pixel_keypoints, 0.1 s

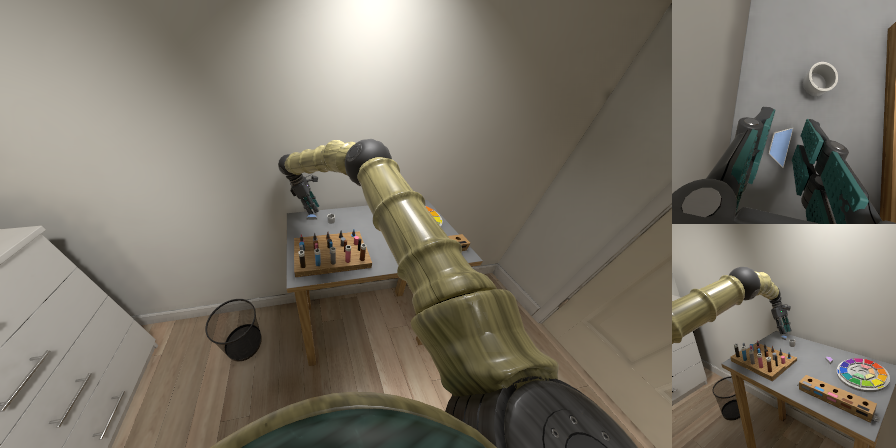R -111 -79 1071, 37 73 57, 0 62 -79, 32. Camera 667, 0 -78 -62

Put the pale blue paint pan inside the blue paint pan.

R465448509476475509477484509
